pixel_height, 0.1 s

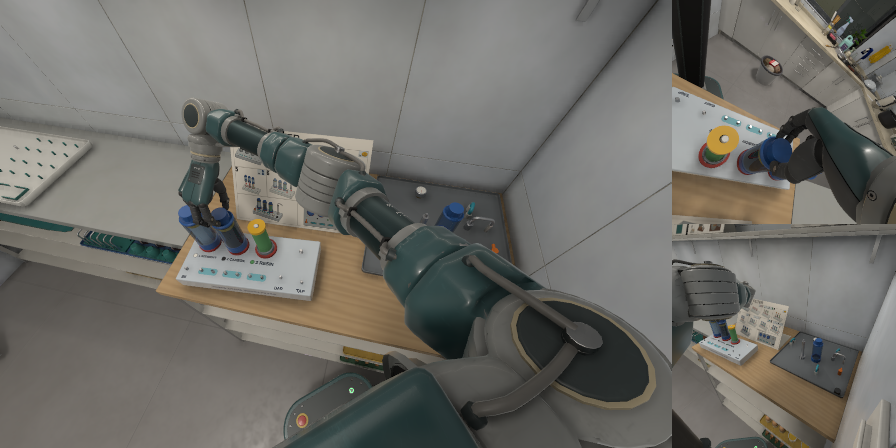R -289 525 386, 0 100 1, -34 1 -94, 35, tips 15 21 125, 25 70 126, 6 72 126, -10 40 66, -21 39 59. Base. Head -27 56. Camera 737, 0 83 56, 100 0 0

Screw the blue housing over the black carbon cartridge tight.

R218213211500519500484t501514496i498491497m500493497r500500497l501500497 B500500500 E500500
